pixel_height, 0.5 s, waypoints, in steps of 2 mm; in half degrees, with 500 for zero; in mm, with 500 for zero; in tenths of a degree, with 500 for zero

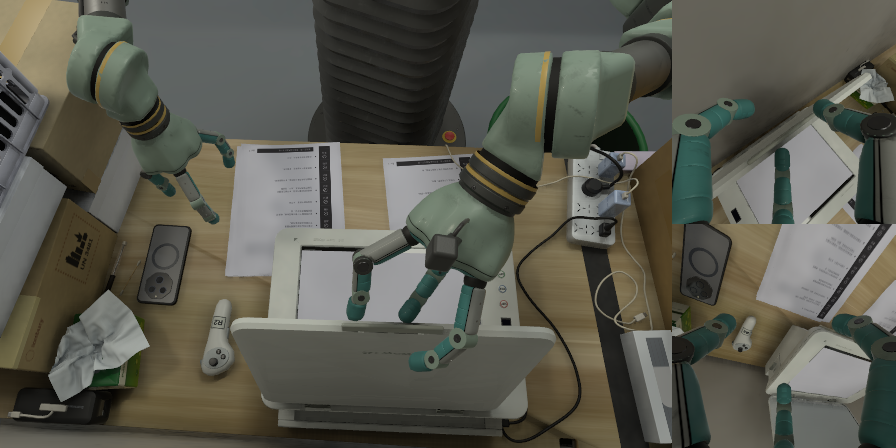R -235 667 326, 19 97 -16, 98 -20 -8, 103, tips 0 -60 147, 52 30 147, -52 30 147. L 42 464 78, -49 63 -60, -87 -39 30, 65, tips 0 41 147, 35 -21 147, -33 -22 147. Base. Camera 1667, -3 93 37, 100 4 0

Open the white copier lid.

R201187500500500500501t500501500i501500500m500500500 L398306599496504494501t500501500i500500500m498501500 B500500500
